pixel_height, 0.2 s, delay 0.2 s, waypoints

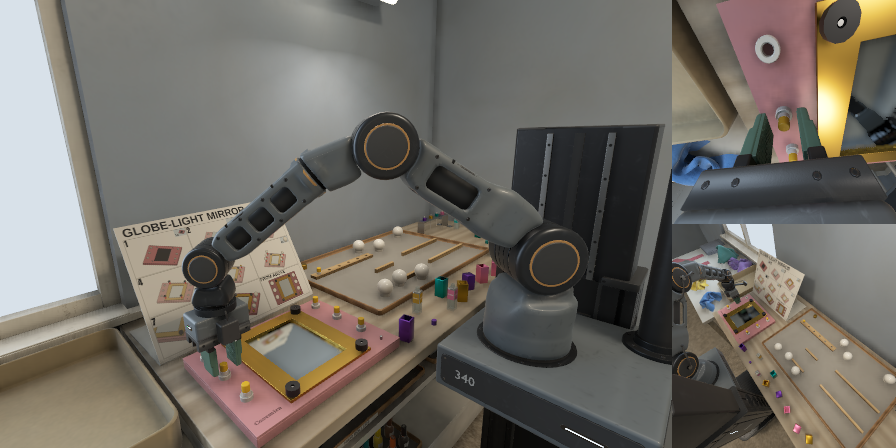R -216 392 554, 0 100 -1, 72 0 70, 32. Base. Camera 450, -1 25 97, 100 3 0

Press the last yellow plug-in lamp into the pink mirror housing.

R230317129500501500500 B500500500
